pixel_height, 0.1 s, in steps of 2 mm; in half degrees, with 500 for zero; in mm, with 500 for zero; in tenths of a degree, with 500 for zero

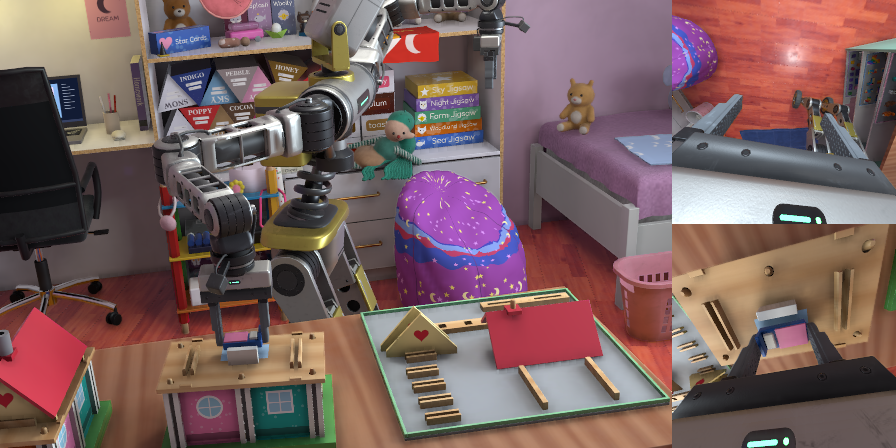R -191 641 1168, 0 100 -1, -100 0 -5, 62. L 383 457 2157, 0 100 0, -24 0 -97, 110. Base. Camera 1608, -2 36 93, 100 6 0

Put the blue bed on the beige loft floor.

R242336482500501500490 B500500500
